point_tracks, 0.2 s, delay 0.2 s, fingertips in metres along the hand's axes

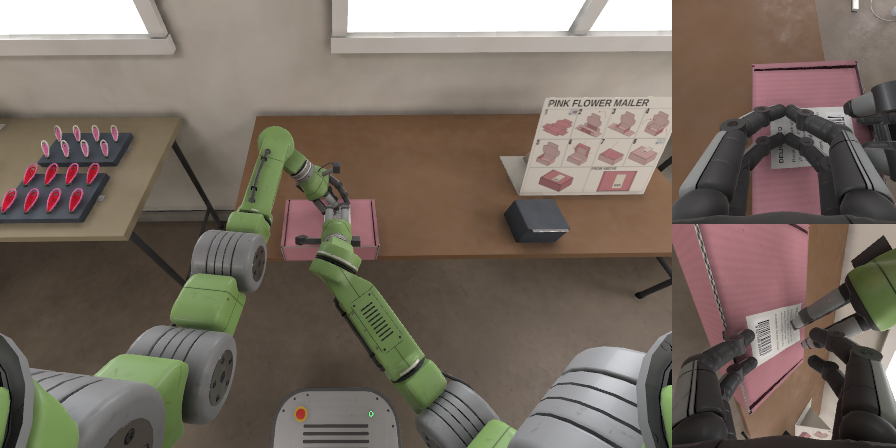R 3 5 765, 2 -28 96, 1 -96 -28, 60, tips 18 -40 147, 18 36 146, -18 37 146, -18 -41 146. L 13 -53 829, 60 49 63, -7 82 -57, 0, tips 18 8 146, 18 -5 146, -18 -5 145, -18 8 145. Base. Head 0 55. Camera 1511, 0 -57 -82
0: (335.4, 240.2, 0.650)
1: (335.9, 239.4, 0.776)
2: (336.3, 210.0, 0.754)
3 thumb: (0.018, -0.040, 0.147)
4 index: (0.018, 0.036, 0.146)
5 middle: (-0.018, 0.037, 0.146)
6 ring: (-0.018, -0.041, 0.146)
10: (312.2, 179.6, 0.754)
11: (339.4, 207.1, 0.824)
12: (339.8, 201.6, 0.835)
13 thumb: (0.018, 0.008, 0.146)
14 index: (0.018, -0.005, 0.146)
15 middle: (-0.018, -0.005, 0.145)
16 ring: (-0.018, 0.008, 0.145)
base: (0.000, 0.000, 0.000)
head: (-0.002, 0.960)

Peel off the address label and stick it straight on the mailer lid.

0: (335.7, 240.0, 0.649)
1: (336.1, 238.2, 0.774)
2: (336.5, 211.0, 0.754)
3 thumb: (0.018, -0.037, 0.146)
4 index: (0.018, 0.037, 0.146)
5 middle: (-0.018, 0.037, 0.147)
6 ring: (-0.018, -0.037, 0.147)
10: (312.3, 181.6, 0.759)
11: (339.2, 208.9, 0.829)
12: (339.7, 203.5, 0.840)
13 thumb: (0.018, 0.005, 0.145)
14 index: (0.018, -0.002, 0.145)
15 middle: (-0.018, -0.004, 0.144)
16 ring: (-0.018, 0.005, 0.144)
